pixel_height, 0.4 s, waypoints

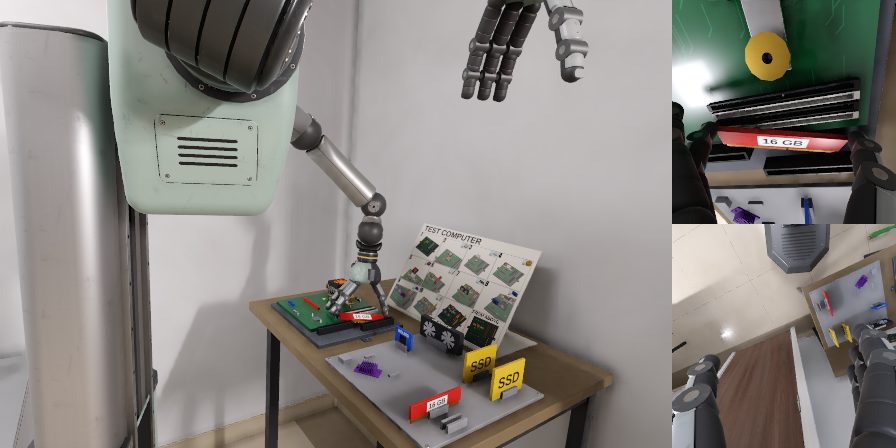R 203 -92 469, 0 100 0, -20 0 98, 126, tips 0 -75 145, 23 74 147, 0 74 147, -23 74 147. L 96 452 1098, -6 99 -15, 96 10 25, 126, tips 0 75 145, 23 -96 135, 0 -73 146, -23 -95 136. Base. Camera 482, 1 18 98, 100 -5 0

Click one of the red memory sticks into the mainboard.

R520077574500500500500 L361306046503496500490t500497501i500500500m500504502r500495496 B500500500
